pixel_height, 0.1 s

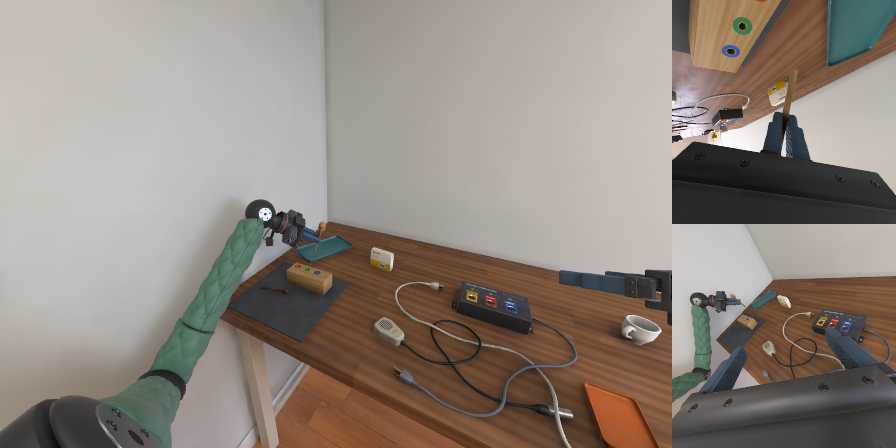R 402 241 329, -34 41 85, 94 21 28, 110. L -67 399 774, 76 56 34, -9 -42 90, 7. Camera 561, 0 41 91, 100 0 0

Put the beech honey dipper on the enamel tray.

R594277320500500500500 L316235160510514509493
